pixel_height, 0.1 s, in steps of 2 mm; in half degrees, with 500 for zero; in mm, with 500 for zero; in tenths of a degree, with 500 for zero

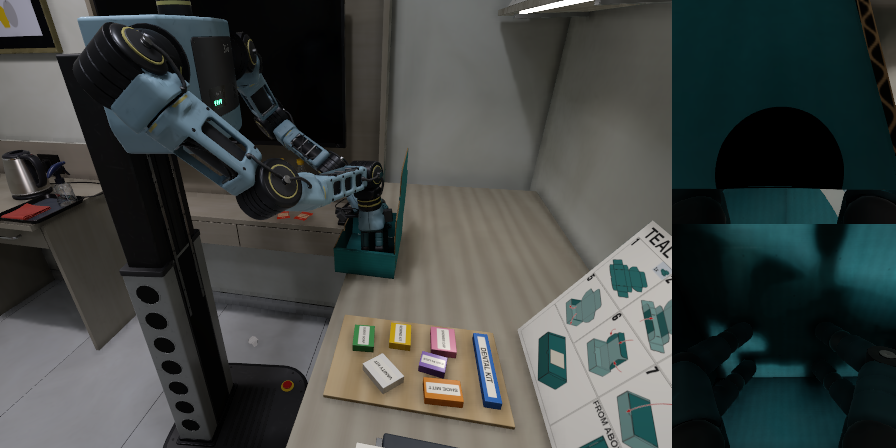R 98 518 827, 16 99 -3, 24 0 97, 49, tips 19 -33 131, 19 33 131, -19 33 131, -19 -33 131. L 131 496 955, 68 71 -16, 23 0 97, 45, tips 19 31 131, 19 -30 131, -19 -31 131, -19 31 131. Base. Camera 1389, -1 46 89, 100 2 0

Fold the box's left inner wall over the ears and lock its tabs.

R376254431500500499505t500499500i500504501m500501500r500500501 L383222445501499499485t500500500i500504500m500500500r500500500 B500500500
